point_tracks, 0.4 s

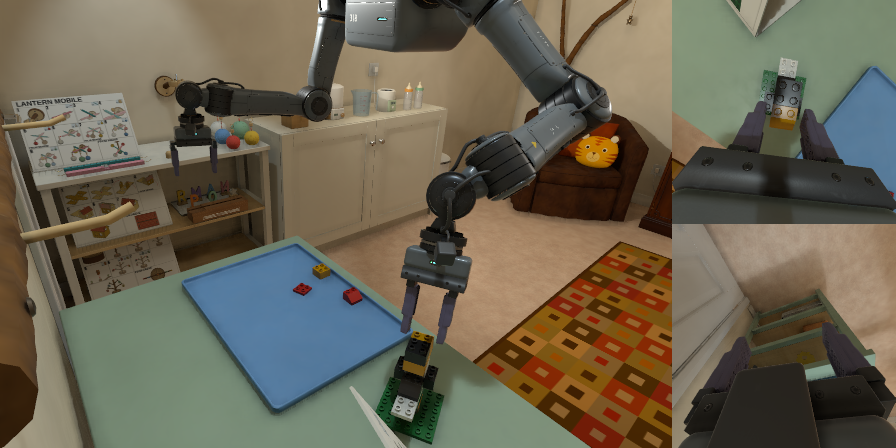R -407 -158 1216, -5 92 39, 90 -13 42, 94. L 136 162 649, -18 98 9, -91 -20 35, 44. Base. Camera 1357, 2 -89 -45
0: (191.2, 126.8, 1.170)
1: (173.9, 170.1, 1.192)
2: (214.8, 167.0, 1.240)
10: (438.8, 252.5, 0.638)
11: (402.8, 322.0, 0.660)
12: (443.9, 334.1, 0.638)
base: (0.000, 0.000, 0.000)

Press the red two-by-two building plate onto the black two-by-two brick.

0: (191.2, 126.8, 1.170)
1: (174.0, 170.1, 1.192)
2: (214.8, 167.1, 1.240)
10: (422.8, 228.8, 0.654)
11: (387.7, 297.2, 0.677)
12: (427.1, 308.5, 0.653)
